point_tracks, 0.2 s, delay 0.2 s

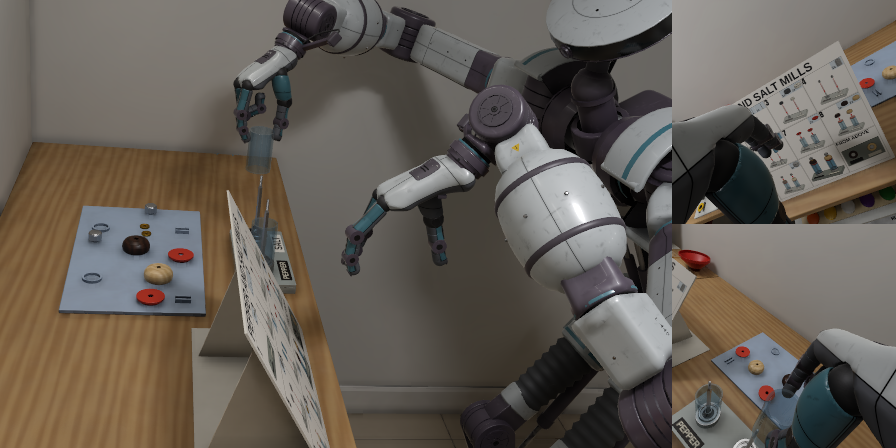R -147 -180 1674, -3 97 25, -86 10 -50, 28, tips 21 25 153, 22 91 155, 9 56 79. L 89 48 1263, -13 90 42, 94 -2 33, 119, tips 22 14 152, 30 -130 154, 6 -130 154. Base. Camera 809, 13 -90 -42
0: (260.7, 69.3, 1.644)
1: (271.1, 130.6, 1.686)
2: (249.0, 131.8, 1.662)
3: (0.021, 0.025, 0.153)
4: (0.022, 0.091, 0.155)
5: (0.009, 0.056, 0.079)
10: (409.0, 181.1, 1.213)
11: (437.8, 254.4, 1.286)
12: (351.4, 257.1, 1.240)
13: (0.022, 0.014, 0.152)
14: (0.030, -0.130, 0.154)
15: (0.006, -0.130, 0.154)
base: (0.000, 0.000, 0.000)

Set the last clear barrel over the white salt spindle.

0: (264.5, 73.7, 1.634)
1: (271.5, 135.5, 1.673)
2: (256.2, 136.3, 1.656)
3: (0.022, 0.034, 0.152)
4: (0.023, 0.082, 0.154)
10: (409.1, 181.2, 1.212)
11: (438.0, 254.6, 1.285)
12: (351.5, 257.2, 1.239)
